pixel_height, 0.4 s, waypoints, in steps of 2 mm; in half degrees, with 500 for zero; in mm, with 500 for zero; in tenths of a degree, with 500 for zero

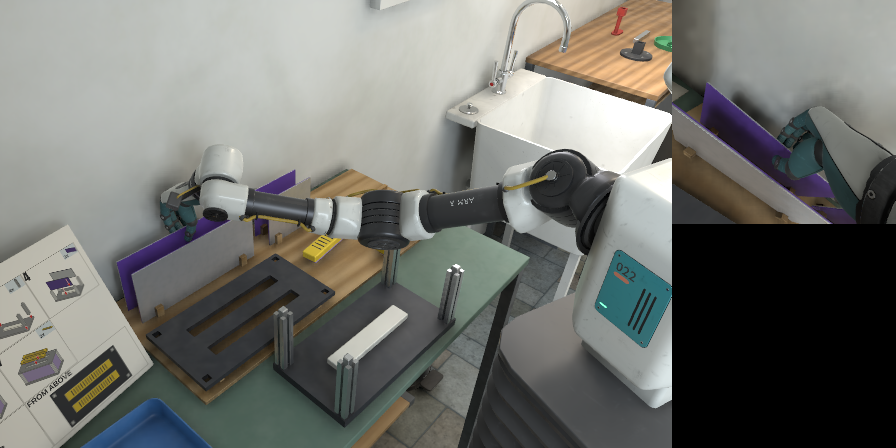R -290 752 966, -5 100 3, -83 -6 55, 20, tips 15 29 124, 21 64 126, 4 64 125, -13 65 122, -27 67 110. Base. Camera 1742, 2 60 80, 100 -4 0

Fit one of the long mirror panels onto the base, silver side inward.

R181235490500500500500t500500500i500500499m500500499r500500500l500500500 B500500500
